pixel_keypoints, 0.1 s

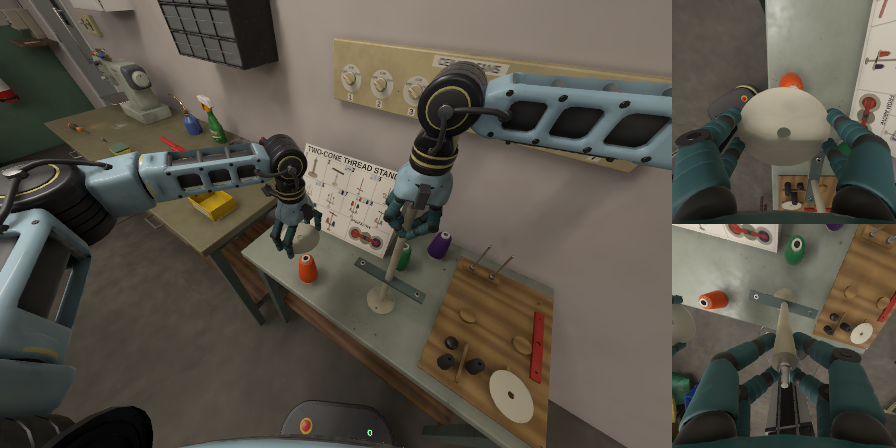R 135 5 424, 0 68 73, 95 23 -21, 13, tips 18 -14 131, 19 15 131, -19 4 128, -19 -6 128. L -92 31 568, 0 68 73, 57 -60 56, 86, tips 19 51 132, 19 -51 132, -19 -52 132, -19 51 132. Base. Camera 675, 0 -68 -74

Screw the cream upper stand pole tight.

R581418512560494514569504504t500517492i500473485m500482490r500517490 L456464498474500492450534506t499485501i502521500m502526500r502478500
